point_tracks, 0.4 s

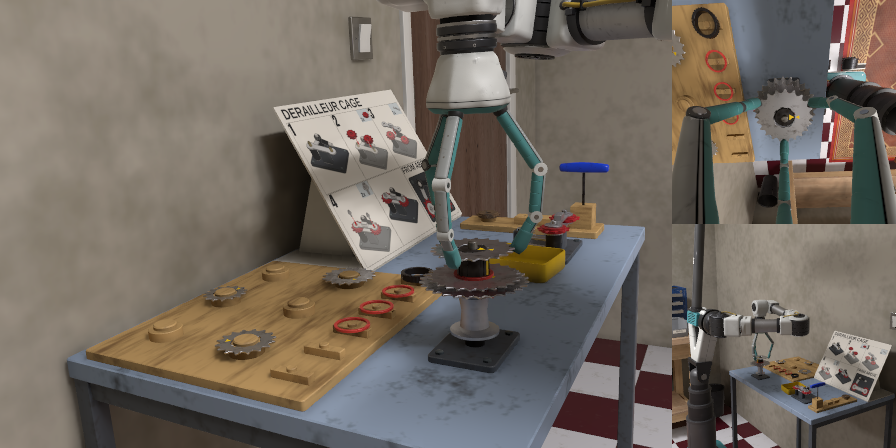R 147 23 723, 7 97 23, 45 18 -88, 82, tips 0 -47 200, 41 24 200, -41 24 200. Camera 322, -7 -97 -23
0: (467.9, 133.1, 0.695)
1: (442.9, 234.9, 0.768)
2: (502.0, 254.1, 0.678)
3: (0.000, -0.047, 0.200)
4: (0.041, 0.024, 0.200)
5: (-0.041, 0.024, 0.200)

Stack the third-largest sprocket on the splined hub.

0: (467.9, 138.6, 0.696)
1: (446.7, 241.0, 0.762)
2: (497.1, 258.0, 0.686)
3: (0.000, -0.039, 0.199)
4: (0.031, 0.018, 0.198)
5: (-0.030, 0.018, 0.199)
